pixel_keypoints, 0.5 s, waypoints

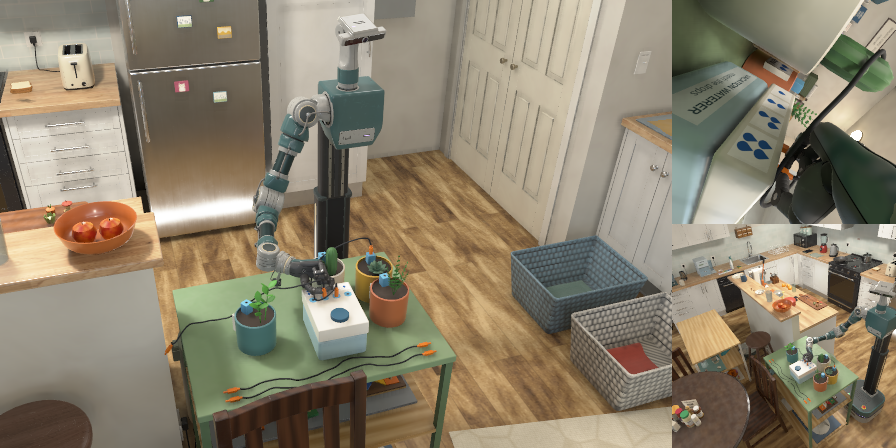R -32 207 1952, 47 62 -63, 88 -27 39, 0, tips 18 36 106, 18 57 109, 7 45 63, -10 43 56, -22 42 50. Base. Camera 1374, 2 -84 -54

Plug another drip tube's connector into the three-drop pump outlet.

R472563503486604502491601503t503527478i507472476m500500500r500500501l500500500 B500500500
